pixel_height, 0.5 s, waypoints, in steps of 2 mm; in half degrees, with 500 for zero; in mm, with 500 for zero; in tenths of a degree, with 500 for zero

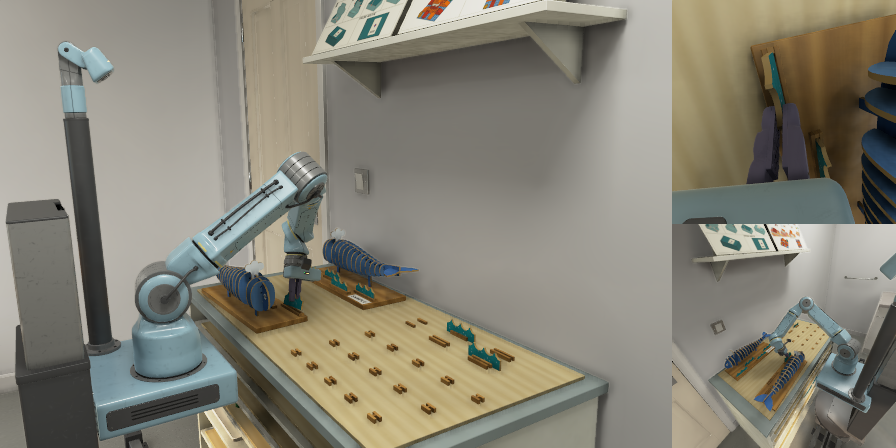R -132 498 1489, -7 91 -40, -80 -29 -52, 5. Base. Camera 1362, 0 19 98, 100 2 0

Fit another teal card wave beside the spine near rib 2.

R293297431500500500496 B500500500
